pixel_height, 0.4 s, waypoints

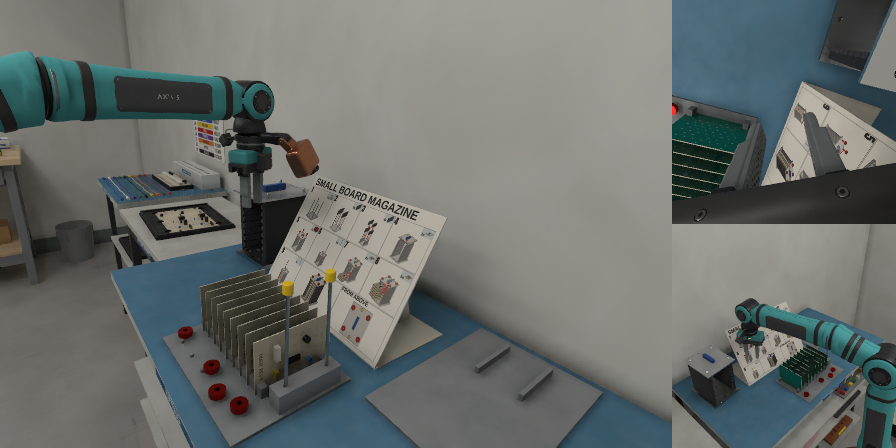R -188 241 868, 0 100 0, 36 0 93, 37. Base. Camera 463, 1 32 95, 100 -4 0

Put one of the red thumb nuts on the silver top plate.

R233225202499587500500
